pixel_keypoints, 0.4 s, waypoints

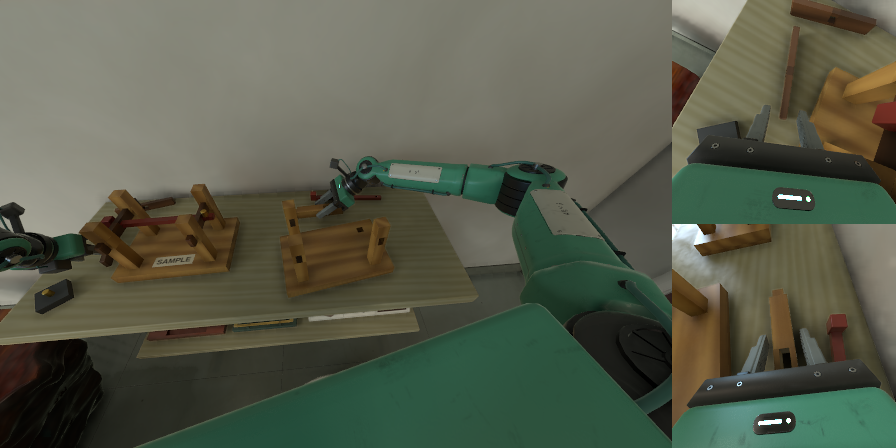R -54 -51 753, -76 52 40, -15 -73 66, 47. L -637 78 580, -21 18 96, 93 -28 25, 40. Base. Camera 547, 0 -67 -74

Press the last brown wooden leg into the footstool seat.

R511446505484487505482467504 L206539500 B500500500
